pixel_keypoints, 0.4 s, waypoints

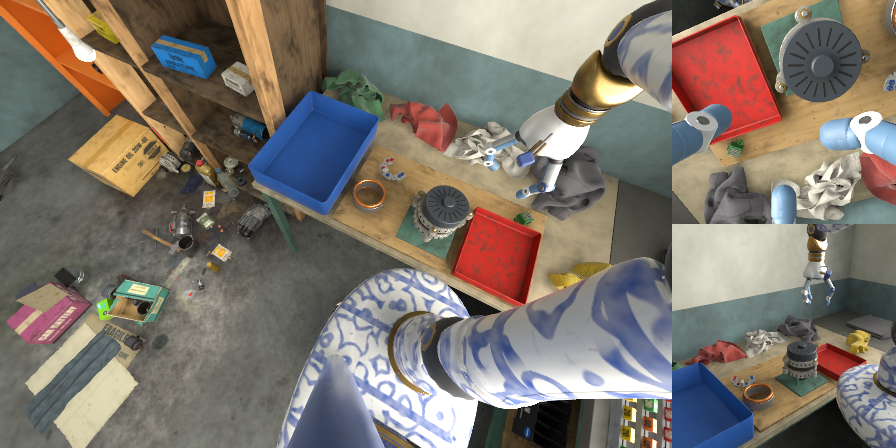R 353 -104 517, 0 41 91, -19 -90 40, 61, tips 0 -48 147, 30 17 137, -30 17 137. Base. Camera 771, 0 -40 -92

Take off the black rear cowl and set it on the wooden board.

R686367585651445577646409559t500521486i495497495m505497495 B500500500
